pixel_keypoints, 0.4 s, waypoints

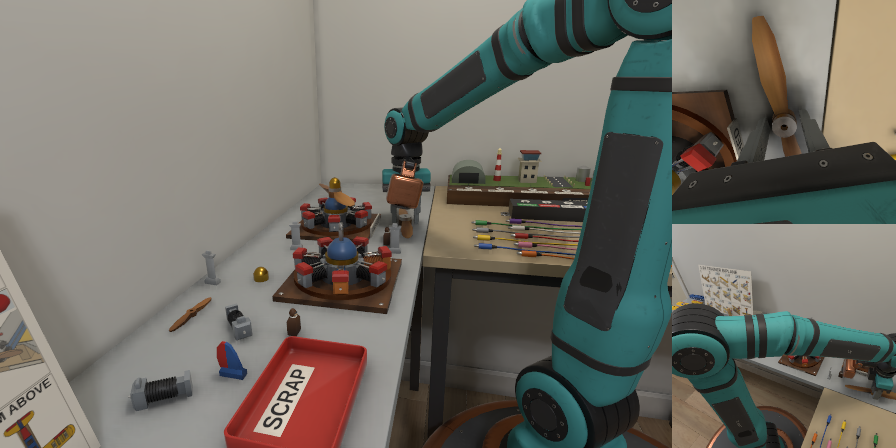R 171 -13 1024, 4 95 32, 100 -1 -9, 42. Camera 341, -3 -95 -32

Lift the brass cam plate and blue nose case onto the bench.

R568379474549455477585454474
